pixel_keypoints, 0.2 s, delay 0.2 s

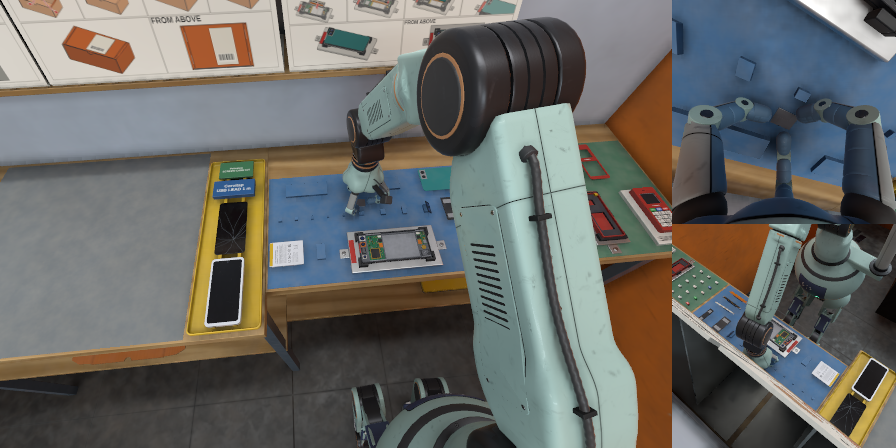R 63 -55 821, -1 53 85, -100 1 -1, 31, tips 0 -24 133, 20 12 133, -20 12 132. Base. Camera 1488, 0 -53 -85

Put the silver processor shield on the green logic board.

R527422502531467501515467502t500505500i496497500m504498500
